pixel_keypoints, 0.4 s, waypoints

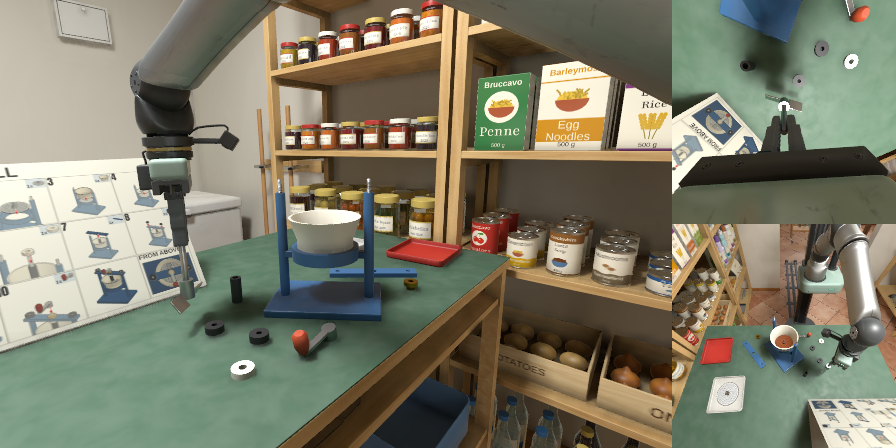R -242 20 560, 3 98 21, 34 19 -92, 9. Base. Camera 292, -2 -97 -22

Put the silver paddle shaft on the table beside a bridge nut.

R330438536340547527339552544 B499500500
